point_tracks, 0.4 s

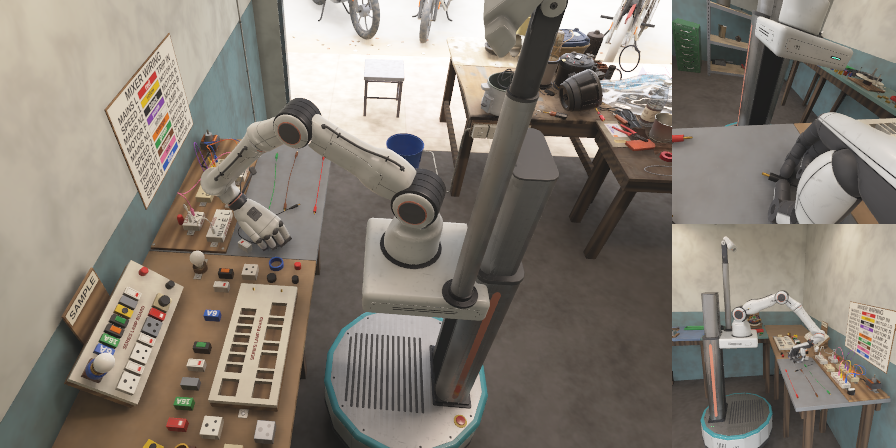R -190 53 1552, 27 55 79, 72 43 -55, 0, tips 25 51 154, 26 78 157, 9 62 105, -14 57 94, -30 55 84. Base. Camera 1132, 0 -71 -71
0: (265.8, 218.8, 1.457)
1: (277.6, 237.1, 1.557)
2: (281.4, 239.7, 1.547)
3: (0.025, 0.051, 0.154)
4: (0.026, 0.078, 0.157)
5: (0.009, 0.062, 0.105)
6: (-0.014, 0.057, 0.094)
7: (-0.030, 0.055, 0.084)
base: (0.000, 0.000, 0.000)

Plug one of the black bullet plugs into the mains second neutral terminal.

0: (265.7, 217.6, 1.454)
1: (277.7, 236.1, 1.553)
2: (281.5, 238.7, 1.542)
3: (0.024, 0.054, 0.154)
4: (0.027, 0.075, 0.155)
5: (0.009, 0.061, 0.097)
6: (-0.014, 0.057, 0.087)
7: (-0.029, 0.057, 0.078)
